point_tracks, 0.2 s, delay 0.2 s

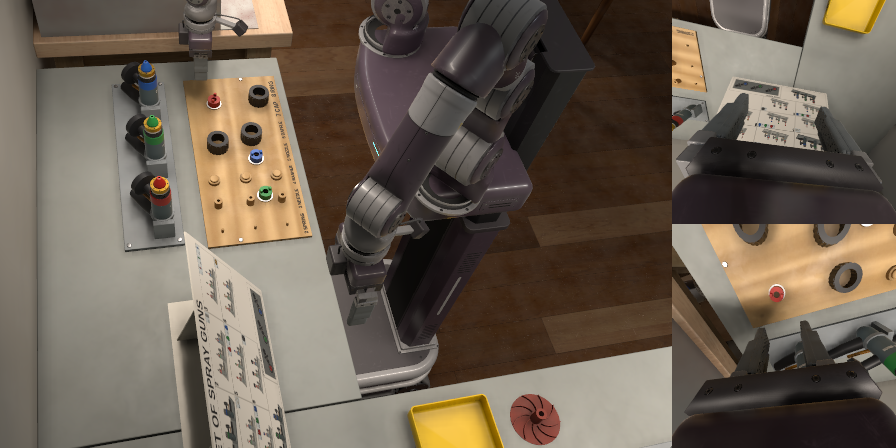R -310 -361 1618, -15 55 82, 12 84 -54, 45. L 21 101 1101, -15 55 82, 22 83 -52, 94. Base. Camera 1315, 15 -55 -82
0: (199.2, 24.7, 1.520)
1: (199.4, 55.6, 1.636)
2: (199.9, 75.8, 1.601)
10: (361.8, 247.3, 1.002)
11: (357.0, 320.4, 1.071)
12: (339.9, 256.6, 1.130)
base: (0.000, 0.000, 0.000)

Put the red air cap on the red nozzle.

0: (213.2, 46.5, 1.586)
1: (213.0, 74.5, 1.703)
2: (212.4, 94.3, 1.667)
10: (362.0, 247.3, 1.002)
11: (357.1, 320.4, 1.071)
12: (340.0, 256.5, 1.130)
